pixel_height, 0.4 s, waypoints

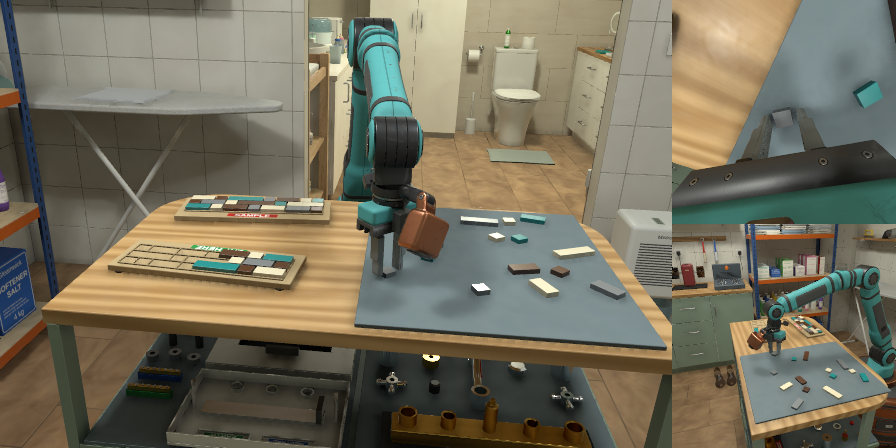R 101 465 983, 0 100 0, 81 0 58, 36. Camera 492, 1 37 93, 100 -2 0

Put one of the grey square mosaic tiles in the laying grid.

R386265026500500500464
